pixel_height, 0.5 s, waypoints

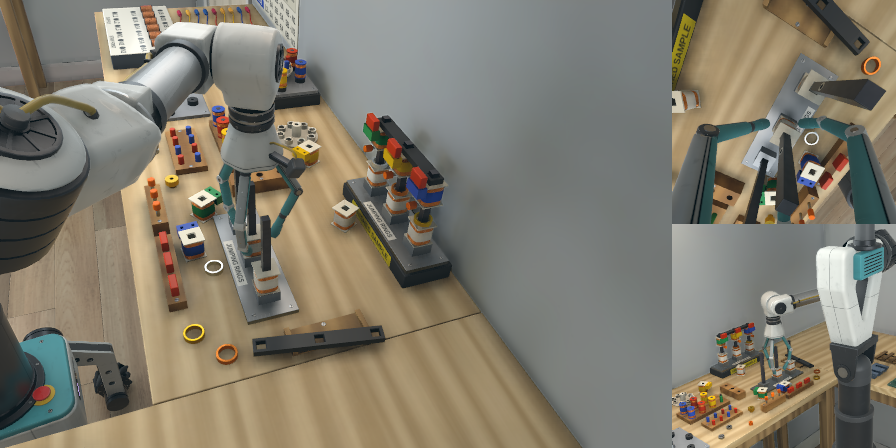R -86 570 625, -1 100 0, -94 -1 -35, 50, tips 0 -31 199, 27 16 199, -28 16 199. Base. Camera 630, 5 65 76, 100 -8 0

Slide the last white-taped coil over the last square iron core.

R252210109500501500499t500500500i500500500m501500500 B500500500
